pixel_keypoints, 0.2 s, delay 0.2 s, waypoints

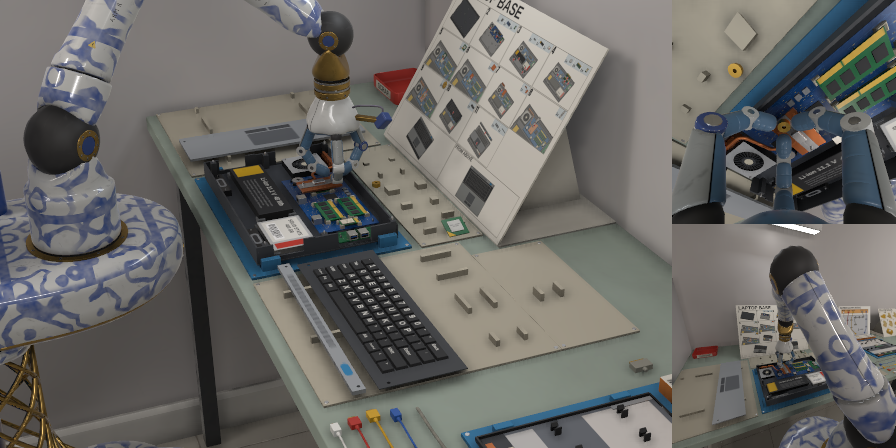R -2 -80 1906, 3 89 45, -80 29 -53, 20, tips 0 -18 132, 16 9 133, -15 9 133. Base. Camera 832, -3 -89 -46

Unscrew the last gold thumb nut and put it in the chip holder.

R495331500505425499490433501t500505500i495497500m504498500 B500500500
